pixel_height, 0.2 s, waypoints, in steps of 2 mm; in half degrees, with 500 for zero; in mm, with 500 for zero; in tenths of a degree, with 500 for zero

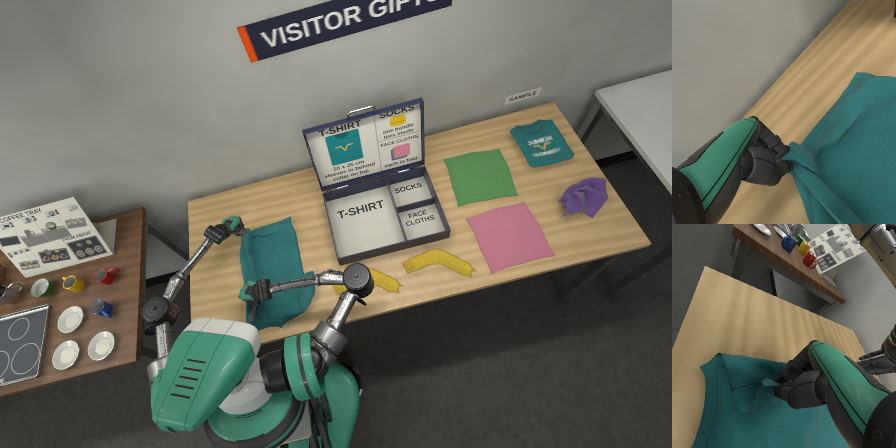R -550 1418 435, 0 100 0, -95 0 32, 0, tips 13 37 125, 22 49 125, 4 51 126, -12 48 122, -28 49 109. L -643 1423 751, 1 100 0, -5 0 -100, 0, tips 14 -40 124, 21 -52 126, 4 -44 124, -13 -47 121, -27 -49 109. Base. Camera 2270, -14 87 47, 99 16 0

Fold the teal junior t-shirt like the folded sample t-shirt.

R253302425500500500500t506536483i497481491m501490495r500499500l500501500 L240232422500500500500t505471486i498520491m501505497r500500500l500499500 B500500500
